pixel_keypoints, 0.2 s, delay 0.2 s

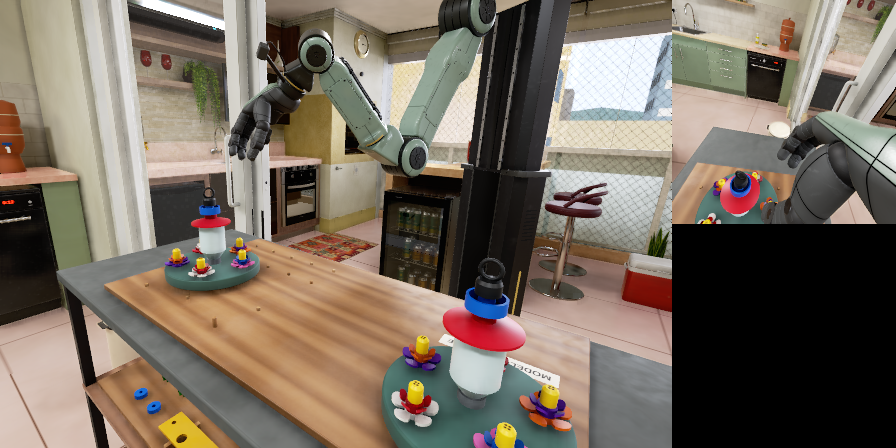R -205 -164 757, -33 94 1, -61 -22 76, 60, tips 19 17 148, 31 96 150, 8 96 150, -13 48 79. Base. Camera 345, 3 -96 -26

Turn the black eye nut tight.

done
